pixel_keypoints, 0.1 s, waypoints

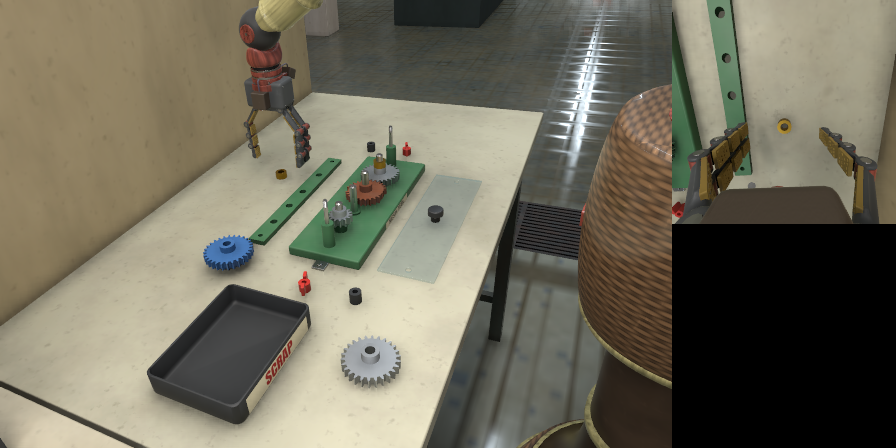R -128 -153 1192, 8 83 55, -90 -18 39, 108. Base. Camera 571, -8 -83 -55

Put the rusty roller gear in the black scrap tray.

R442281452476368453423357457 B500500500
